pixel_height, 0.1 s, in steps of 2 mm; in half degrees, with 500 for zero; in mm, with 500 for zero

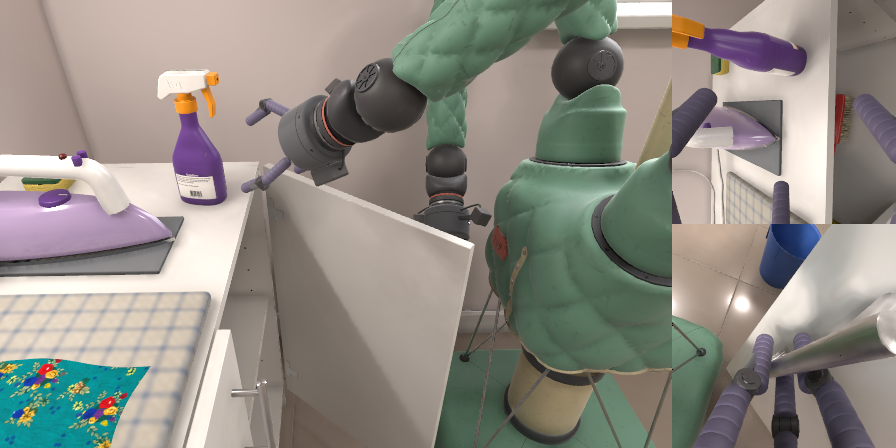R 193 560 613, -7 62 -78, -54 -68 -49, 19. L -106 299 602, -67 55 50, 74 51 43, 102. Camera 1223, 0 56 83, 100 1 0

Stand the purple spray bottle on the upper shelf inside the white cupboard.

R446288332500500499481 L254154456486498510500
